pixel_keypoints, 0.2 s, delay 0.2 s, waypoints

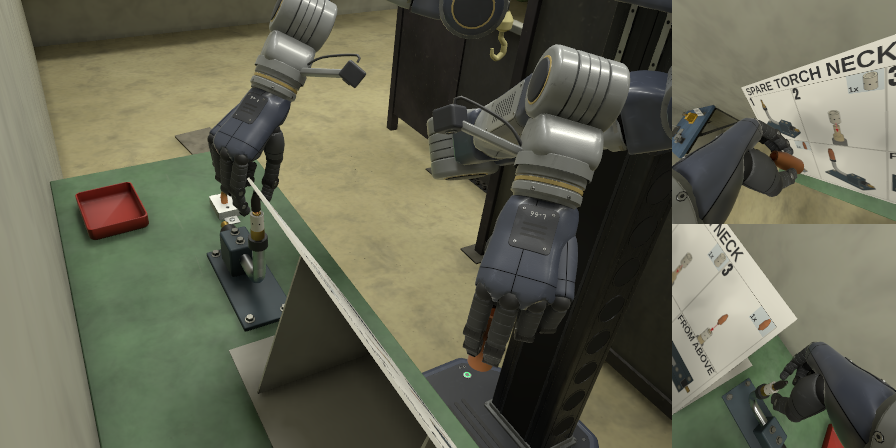R -106 -32 765, -3 82 58, -61 44 -66, 12, tips 15 28 124, 15 67 126, 6 44 74, -10 40 66, -22 39 60. L 144 106 554, -4 82 58, 40 -52 76, 17, tips 16 -29 124, 24 -62 126, 6 -61 126, -10 -43 56, -22 -42 51. Base. Camera 607, 4 -82 -58

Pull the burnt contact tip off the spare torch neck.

R414335498432461487404462510t500500500i500500499m500500500r500500499l501501500 L678512499653654489648676509t501485496i498510497m500506497r500500500l500500500 B500500500
